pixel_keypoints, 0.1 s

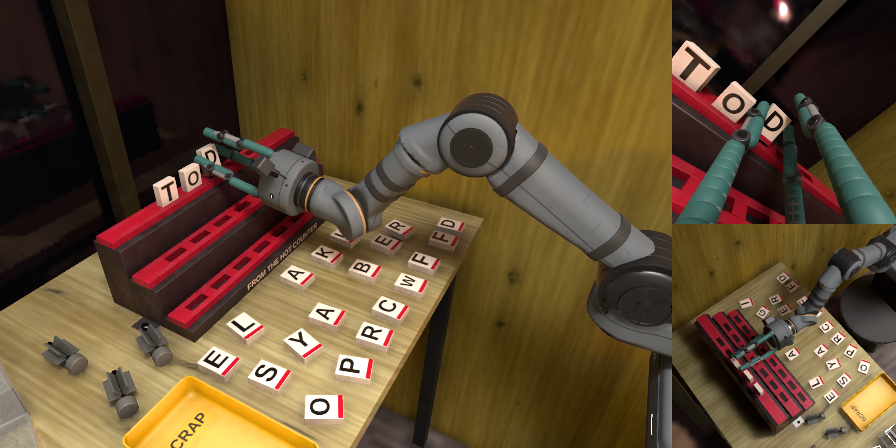R -224 -136 883, -86 -39 32, 13 -78 -61, 43. Base. Camera 571, 0 -83 -55

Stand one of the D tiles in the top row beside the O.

R431428505377413503377371508 B500500500
